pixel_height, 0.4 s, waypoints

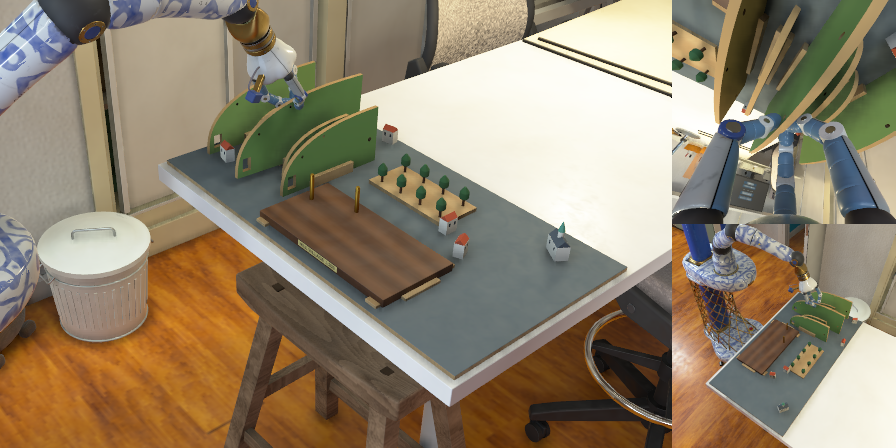R -51 725 1497, 37 87 33, -65 -1 76, 2, tips 0 -12 146, 6 6 144, -4 6 145. Base. Camera 864, 2 55 83, 100 -4 0

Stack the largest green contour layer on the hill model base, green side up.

R296055236499488484527t500528480i474482475m529480471 B500500500
